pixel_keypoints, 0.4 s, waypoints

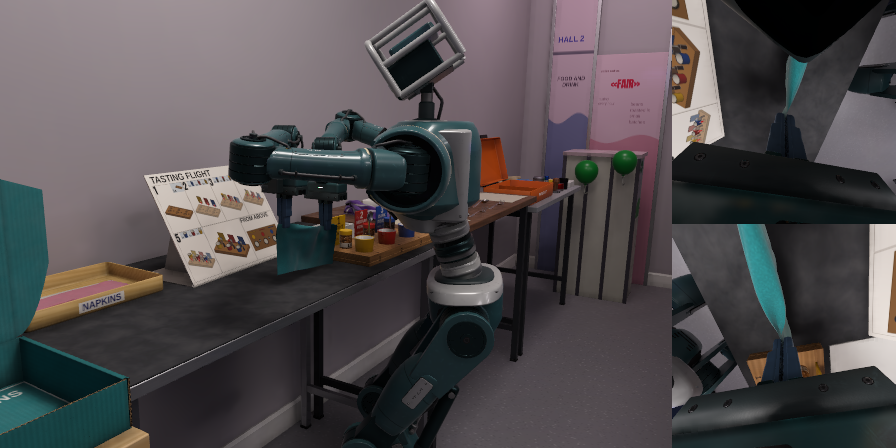R -29 4 1587, 0 98 19, -83 -11 54, 2. L -128 -3 1440, -2 99 16, 82 11 -57, 2. Base. Camera 1263, 0 -98 -19

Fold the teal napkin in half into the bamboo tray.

R488417496491482498486481495 L447412494449484497444483494
